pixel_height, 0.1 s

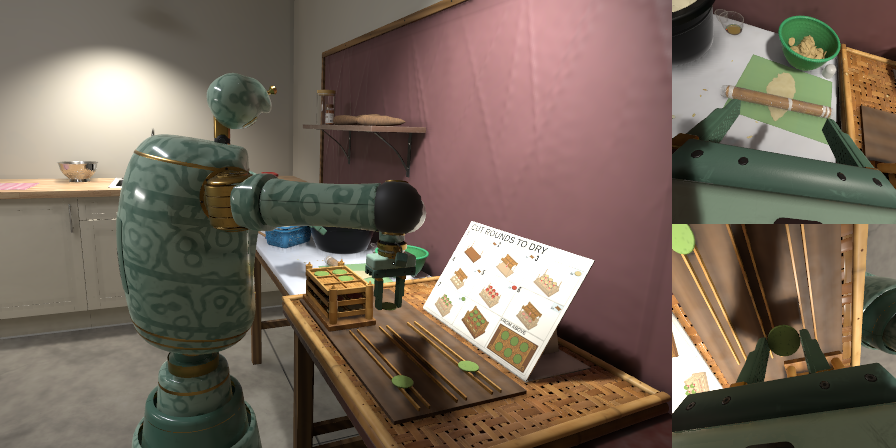R 138 411 1010, -1 100 -1, -93 -1 -35, 42. L -61 360 1586, 70 64 31, 40 1 -92, 110. Base. Camera 563, 1 21 98, 100 -3 0

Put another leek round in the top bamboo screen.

R374287175500500500499 L316226203 B500500500
